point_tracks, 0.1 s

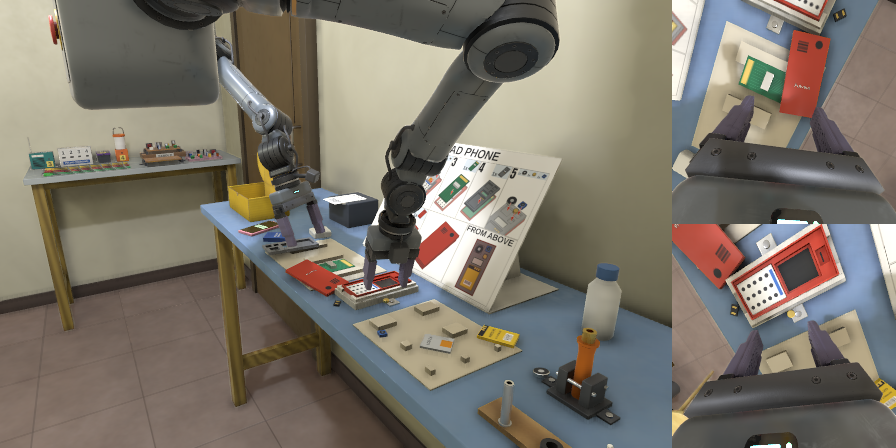R 101 115 920, -9 84 54, 97 -4 22, 64. L -74 27 1101, 33 93 14, -72 34 -61, 80. Base. Camera 1382, -2 -95 -30
0: (394.0, 230.6, 0.855)
1: (364.7, 280.7, 0.911)
2: (404.0, 277.9, 0.930)
10: (287.8, 187.4, 1.084)
11: (288.7, 241.5, 1.071)
12: (319.8, 226.8, 1.132)
base: (0.000, 0.000, 0.000)

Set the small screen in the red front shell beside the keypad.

0: (402.1, 235.1, 0.827)
1: (374.2, 286.0, 0.888)
2: (416.5, 285.0, 0.894)
10: (287.9, 187.4, 1.084)
11: (288.7, 241.4, 1.071)
12: (319.8, 226.7, 1.132)
